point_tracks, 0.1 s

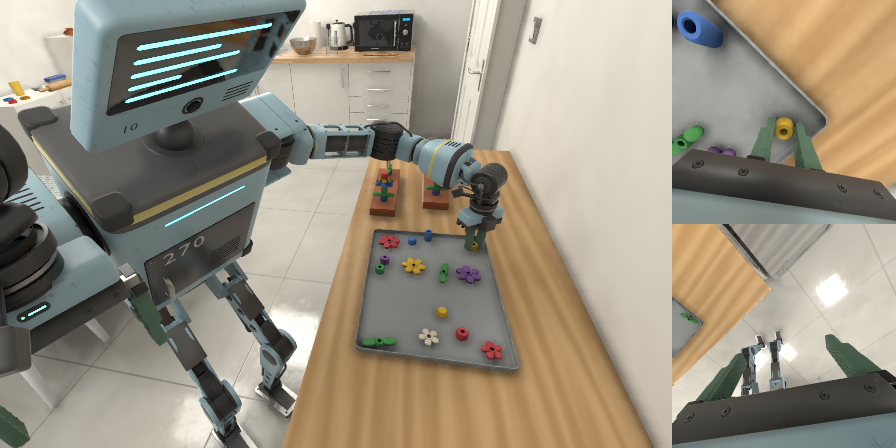R -225 140 311, 5 81 58, -64 47 -61, 110. L 394 58 963, 5 81 58, 94 -23 24, 25. Base. Camera 1429, -5 -81 -58
0: (12.9, 282.0, 0.241)
1: (158.8, 327.6, 0.350)
2: (4.5, 433.8, 0.271)
10: (480.9, 208.2, 0.894)
11: (479.0, 241.4, 0.969)
12: (465.7, 245.2, 0.958)
base: (0.000, 0.000, 0.000)

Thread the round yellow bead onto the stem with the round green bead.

10: (480.7, 205.5, 0.892)
11: (478.3, 239.1, 0.966)
12: (466.2, 242.7, 0.956)
